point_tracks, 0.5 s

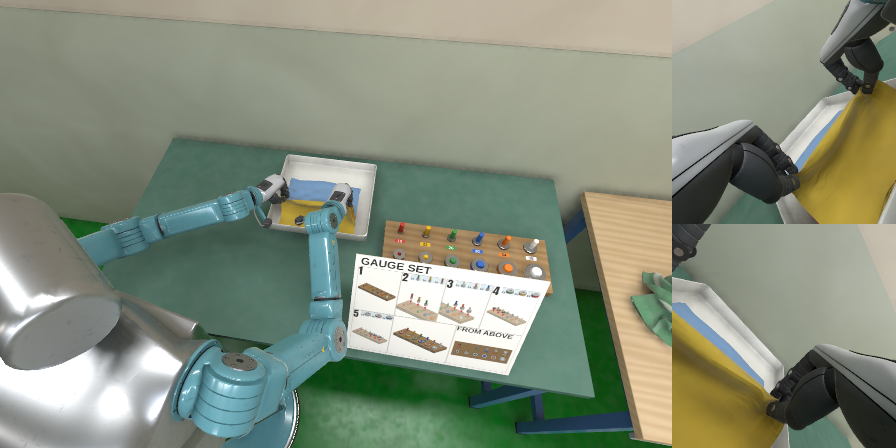R 31 -64 1103, 27 21 94, 27 -95 14, 0, tips 16 31 124, 21 46 124, 5 46 125. L -160 -90 1123, 25 22 94, -44 89 -9, 0, tips 16 -34 124, 22 -47 125, 4 -46 124. Base. Camera 1834, -2 -52 -86
0: (334.8, 190.6, 0.990)
1: (344.3, 205.3, 1.102)
2: (346.1, 199.1, 1.104)
3: (0.016, 0.031, 0.124)
4: (0.021, 0.046, 0.124)
5: (0.005, 0.046, 0.125)
10: (267.7, 181.6, 1.010)
11: (282.4, 197.1, 1.122)
12: (285.3, 191.4, 1.124)
13: (0.016, -0.034, 0.124)
14: (0.022, -0.047, 0.125)
15: (0.004, -0.046, 0.124)
base: (0.000, 0.000, 0.000)

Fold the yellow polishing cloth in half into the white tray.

0: (336.1, 186.0, 1.007)
1: (345.4, 200.8, 1.118)
2: (347.1, 194.8, 1.121)
3: (0.016, 0.040, 0.122)
4: (0.020, 0.040, 0.122)
5: (0.004, 0.043, 0.124)
10: (270.0, 177.3, 1.027)
11: (284.3, 193.0, 1.139)
12: (287.2, 187.4, 1.141)
13: (0.016, -0.043, 0.121)
14: (0.020, -0.040, 0.122)
15: (0.004, -0.045, 0.123)
